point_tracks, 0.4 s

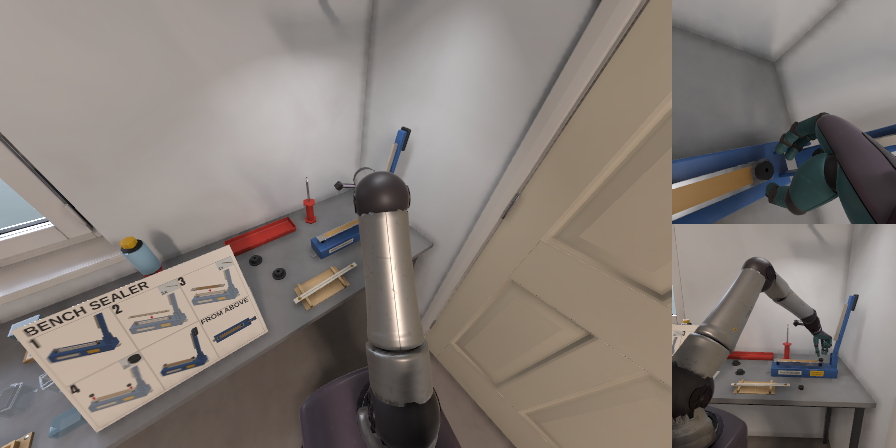R 136 -68 959, 17 75 64, 18 -66 73, 36, tips 15 22 125, 24 72 126, 6 73 126, -10 40 66, -21 40 59. Base. Camera 1461, 0 -74 -67
0: (364.6, 182.8, 0.882)
1: (366.3, 211.2, 0.938)
2: (367.3, 203.2, 0.979)
3: (0.015, 0.022, 0.125)
4: (0.024, 0.072, 0.126)
5: (0.006, 0.073, 0.126)
6: (-0.010, 0.040, 0.066)
7: (-0.021, 0.040, 0.059)
base: (0.000, 0.000, 0.000)

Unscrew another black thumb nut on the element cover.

0: (364.4, 184.6, 0.888)
1: (366.3, 212.7, 0.944)
2: (367.4, 204.6, 0.985)
4: (0.024, 0.073, 0.126)
5: (0.006, 0.074, 0.126)
